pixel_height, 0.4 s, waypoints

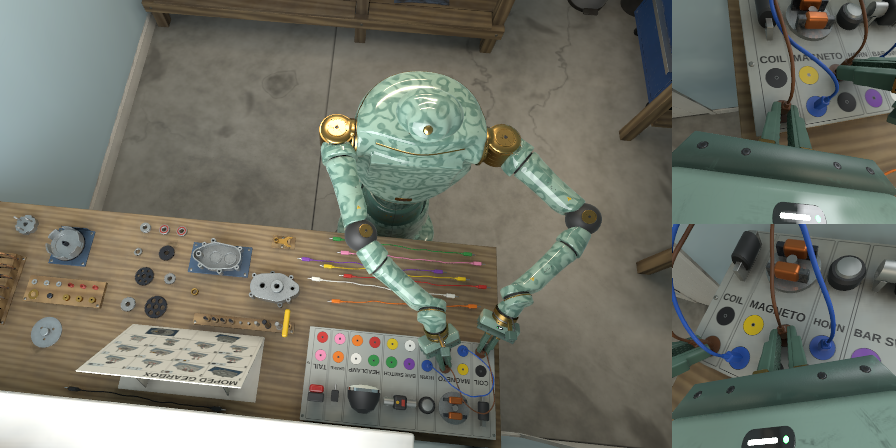R 333 1427 69, 29 71 -64, -91 0 -41, 11. L 453 1427 112, -30 71 -64, -90 1 43, 11. Base. Camera 1477, 0 94 34, 100 -1 0

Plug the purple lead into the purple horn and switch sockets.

R444364050499500501515 L483348050500500500515 B500500500
